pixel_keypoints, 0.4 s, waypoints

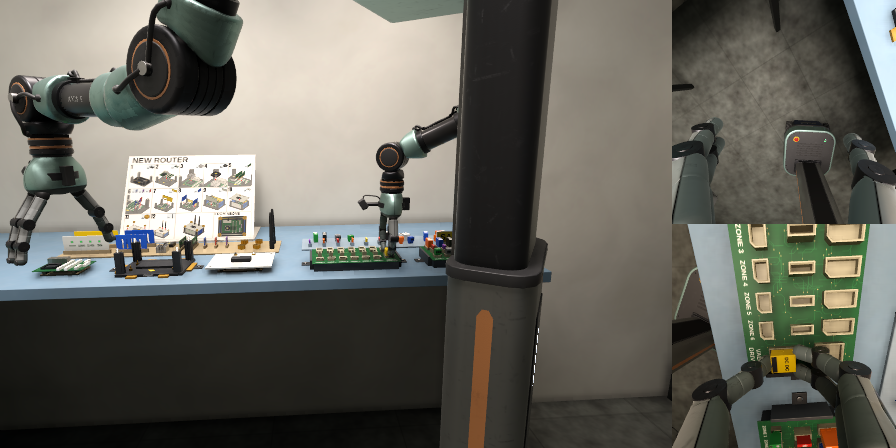R 138 63 1060, 0 97 24, -7 -24 97, 20, tips 0 -19 145, 12 18 146, -12 17 145. L -457 34 700, 1 98 21, 49 -19 85, 126, tips 0 75 145, 12 -74 147, -12 -74 147. Base. Camera 334, -1 -98 -21

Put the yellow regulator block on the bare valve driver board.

R556477505556546511554543498t500526487i500481492m500481492 L221422500273514500183545500 B500500500
